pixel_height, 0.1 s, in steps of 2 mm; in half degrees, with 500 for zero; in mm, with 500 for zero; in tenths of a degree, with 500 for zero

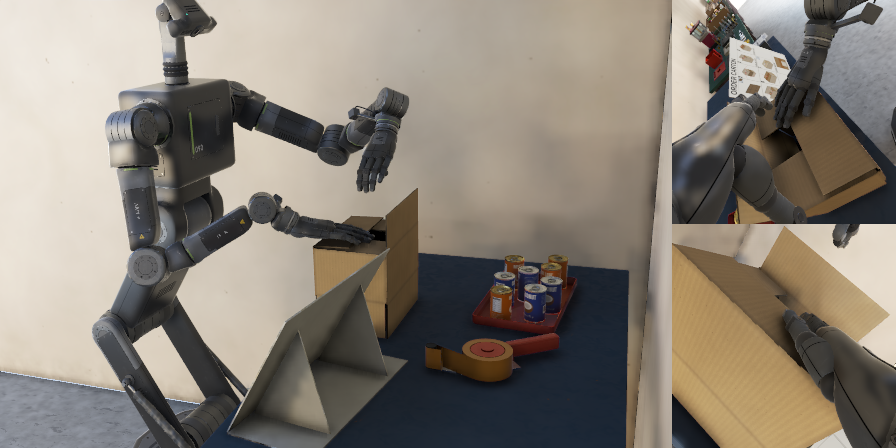R -29 664 1835, 36 93 6, 93 -36 -2, 30, tips 56 104 75, 27 144 96, 4 154 101, -17 146 97, -40 123 83. L 80 514 1954, 1 100 0, 40 0 92, 96, tips 16 36 106, 21 -130 107, 4 -130 108, -13 -131 104, -31 -125 84. Base. Camera 1592, -1 30 95, 100 4 0

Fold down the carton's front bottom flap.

R333258462500500502499t501500500i500498503m500499501r500499501l500501500 L369187528500500500500t500501500i500500501m501500500l500500500
